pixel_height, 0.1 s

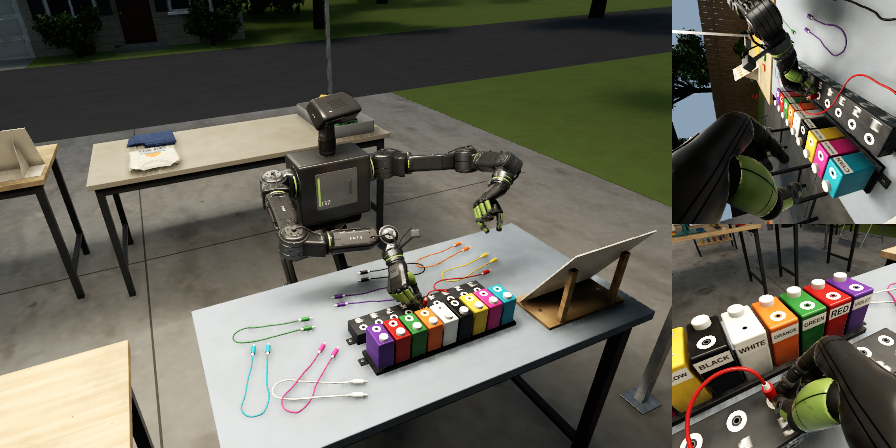R 220 876 1071, 60 76 -24, -38 0 -93, 0, tips 14 42 122, 16 55 125, 7 44 71, -10 41 63, -21 40 57. L 451 701 1198, 14 70 -70, 98 0 20, 13, tips 15 -27 124, 15 -66 125, 6 -44 74, -10 -40 66, -21 -39 60. Base. Camera 935, -2 49 87, 100 4 0

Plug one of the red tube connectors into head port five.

R421300062500499499500t501502500i500495498m500500500r500500500l500500500 L492227234500500500501t500500500i501500500m500500500r500500499l500500500 B500500500
